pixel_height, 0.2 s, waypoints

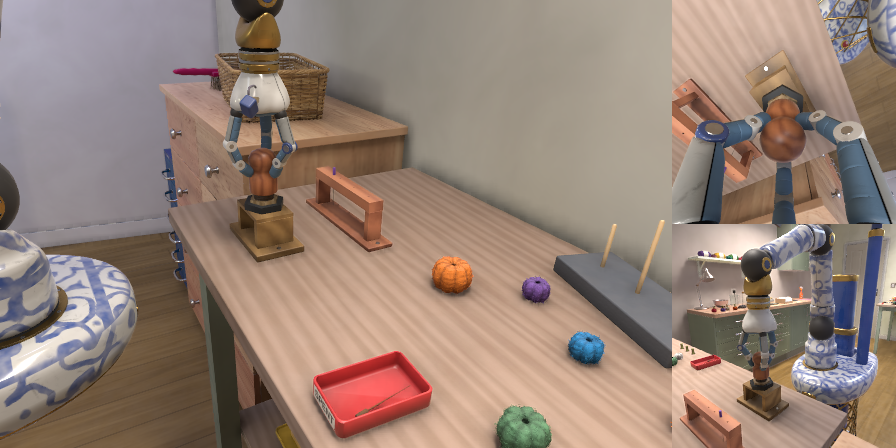R -111 258 750, -1 100 0, -85 -1 53, 29, tips 0 -24 146, 20 11 146, -19 11 146. Base. Camera 391, 1 43 90, 100 -3 0

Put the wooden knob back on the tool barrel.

R262167130500543500485t500511496i483491491m516491492 B500500500
